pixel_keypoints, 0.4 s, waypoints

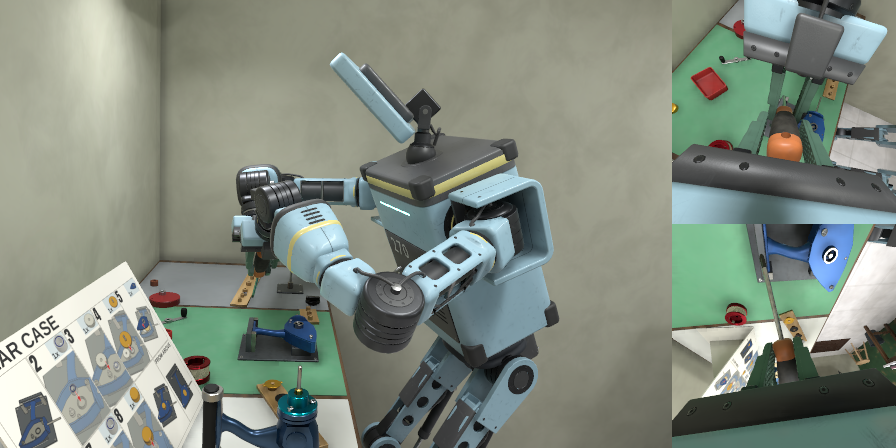R -171 102 1150, 10 93 -36, 95 1 30, 26. L -162 83 1122, -26 60 75, 95 1 32, 44. Base. Camera 540, 7 -98 -19

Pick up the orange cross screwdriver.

R420492500419567503427566497 L434509504431557498419558509
